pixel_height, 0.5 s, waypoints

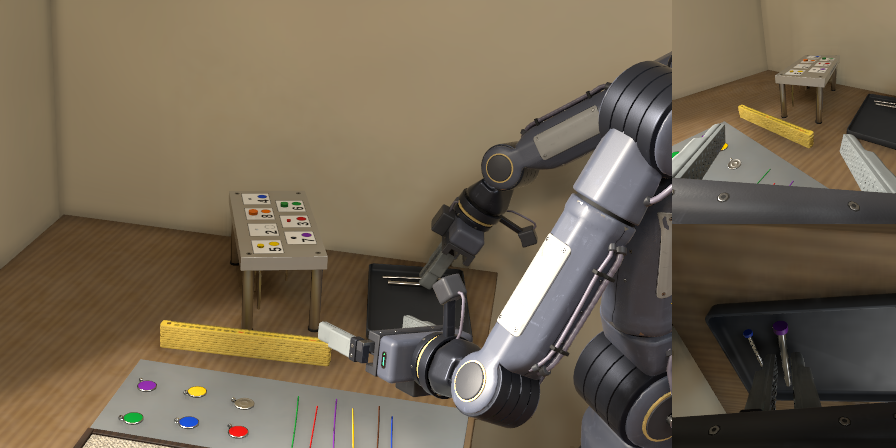R 185 735 1562, -45 88 13, -8 10 -99, 13. L 76 620 1163, -53 17 83, 85 15 51, 110. Camera 760, 2 39 92, 100 -6 0

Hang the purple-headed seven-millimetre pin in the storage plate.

R427277022500500500487 L370328140500500500500
